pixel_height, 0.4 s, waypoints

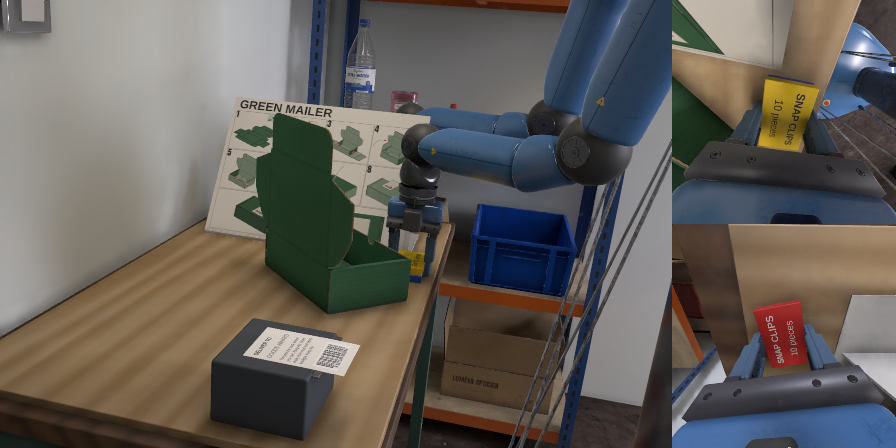R 179 409 1474, 0 100 0, -6 0 -100, 54. L 165 409 1143, 0 100 0, 97 0 -24, 55. Base. Camera 437, 2 28 96, 100 -7 0

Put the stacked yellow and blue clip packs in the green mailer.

R403204056500500500495 L412249058500502500495 B500500500
